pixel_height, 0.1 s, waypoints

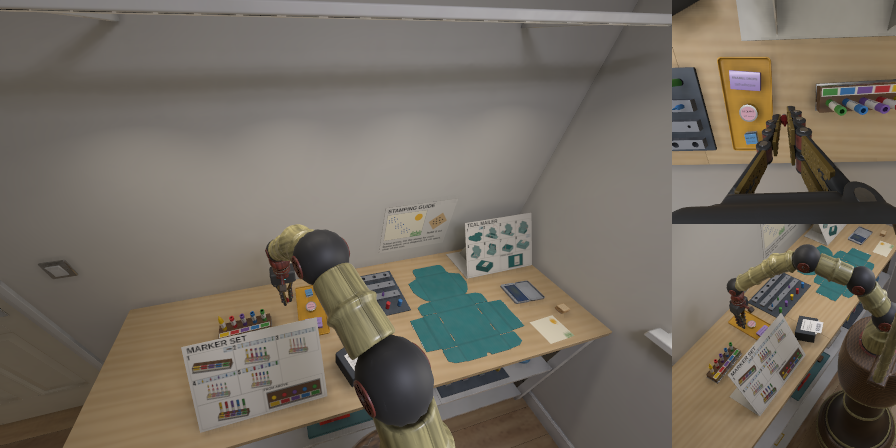R -201 862 624, 0 100 1, -97 0 -26, 10. Base. Camera 1016, 0 60 80, 100 0 0

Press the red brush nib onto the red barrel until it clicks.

R274300154500502501490 B500500500
